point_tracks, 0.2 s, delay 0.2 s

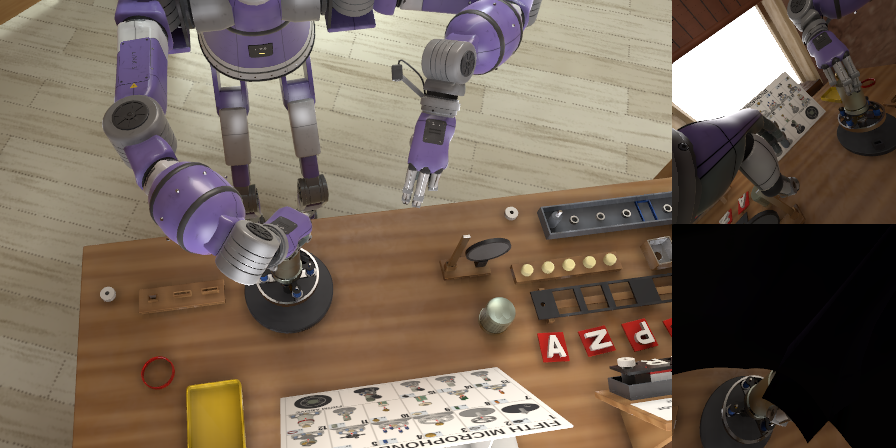R -90 42 1039, -3 46 89, 48 -77 42, 58, tips 15 10 124, 24 84 126, 6 83 125, -10 40 66. L 138 -67 1059, -7 63 77, 18 -75 63, 46, tips 15 -16 124, 24 -77 125, 6 -77 125, -10 -40 66. Base. Camera 1147, 3 -46 -89
0: (279.7, 214.5, 0.933)
1: (271.8, 265.0, 1.023)
2: (295.0, 229.9, 1.056)
3: (0.015, 0.010, 0.124)
4: (0.024, 0.084, 0.126)
5: (0.006, 0.083, 0.125)
6: (-0.010, 0.040, 0.066)
10: (425.0, 134.9, 0.967)
11: (414.4, 172.4, 1.080)
12: (410.7, 198.9, 1.038)
13: (0.015, -0.016, 0.124)
14: (0.024, -0.077, 0.125)
15: (0.006, -0.077, 0.125)
16: (-0.010, -0.040, 0.066)
base: (0.000, 0.000, 0.000)

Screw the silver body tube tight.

0: (279.6, 213.6, 0.934)
1: (272.8, 262.2, 1.026)
2: (293.5, 231.4, 1.054)
3: (0.015, 0.012, 0.124)
4: (0.024, 0.076, 0.126)
5: (0.006, 0.075, 0.125)
6: (-0.010, 0.040, 0.065)
10: (425.1, 135.0, 0.967)
11: (414.5, 172.3, 1.080)
12: (410.8, 199.0, 1.038)
14: (0.024, -0.078, 0.125)
